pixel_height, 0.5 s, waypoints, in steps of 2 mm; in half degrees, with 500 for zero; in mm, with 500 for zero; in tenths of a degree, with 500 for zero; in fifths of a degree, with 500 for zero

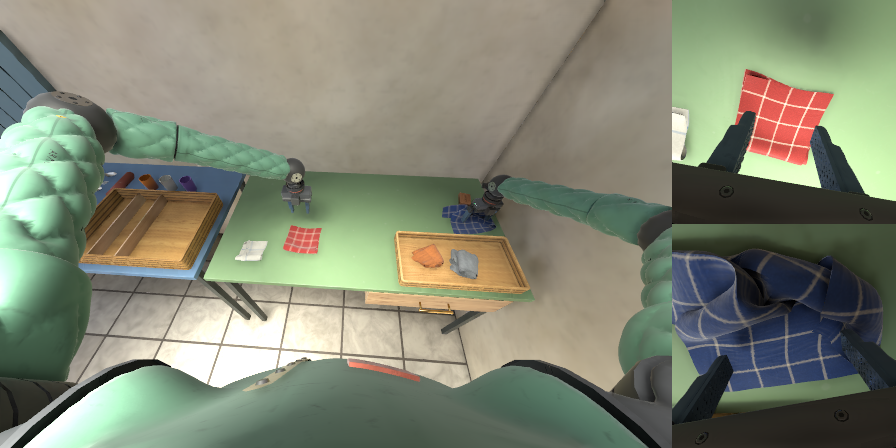R 658 827 663, 0 100 0, 99 1 10, 106. L -154 721 626, 0 100 0, 100 0 -5, 55. Base. Head 0 52. Camera 1666, 0 79 61, 100 0 0

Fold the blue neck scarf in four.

R479218429500488500458 L299209472 B500500500 E501500
